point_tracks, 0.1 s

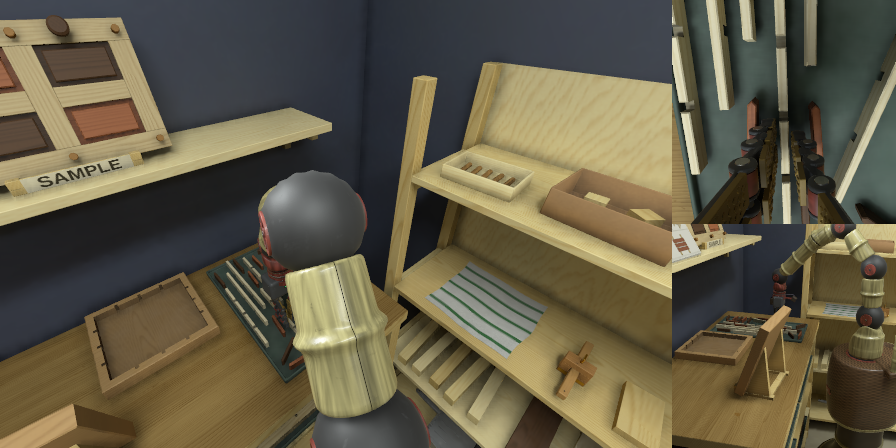R -140 266 883, 0 81 58, 75 -39 54, 13. Base. Camera 771, 0 -81 -59
0: (282.0, 286.6, 0.814)
1: (281.4, 318.7, 0.875)
2: (291.1, 312.4, 0.892)
base: (0.000, 0.000, 0.000)

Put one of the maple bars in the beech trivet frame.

0: (282.0, 286.6, 0.814)
1: (283.3, 317.4, 0.878)
2: (289.2, 313.6, 0.889)
